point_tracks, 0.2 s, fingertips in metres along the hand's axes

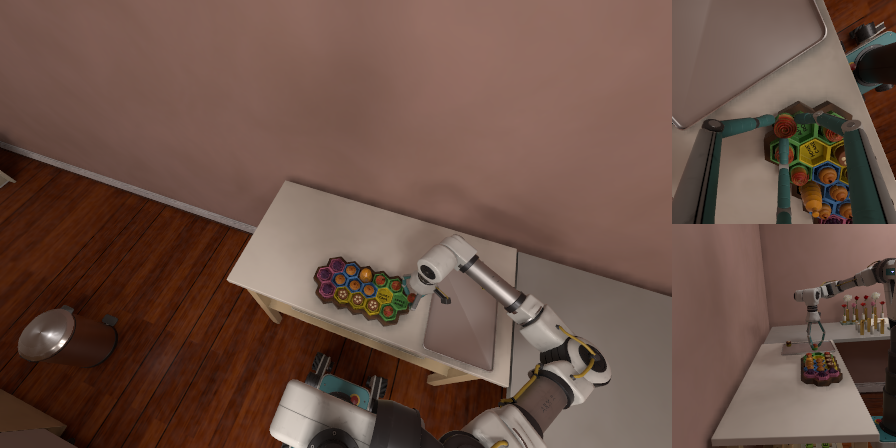R 269 257 1021, 1 52 85, -99 14 -7, 32, tips 0 -22 199, 21 12 199, -19 11 199. Base. Camera 1088, -1 -52 -85
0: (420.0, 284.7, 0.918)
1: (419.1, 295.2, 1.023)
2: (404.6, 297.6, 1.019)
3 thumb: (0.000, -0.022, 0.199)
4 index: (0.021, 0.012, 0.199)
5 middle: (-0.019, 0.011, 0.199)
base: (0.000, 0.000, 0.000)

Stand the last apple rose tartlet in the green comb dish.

0: (408.3, 286.2, 0.928)
1: (406.4, 296.8, 1.032)
2: (396.1, 298.5, 1.029)
3 thumb: (0.000, -0.019, 0.199)
4 index: (0.017, 0.010, 0.198)
5 middle: (-0.015, 0.007, 0.198)
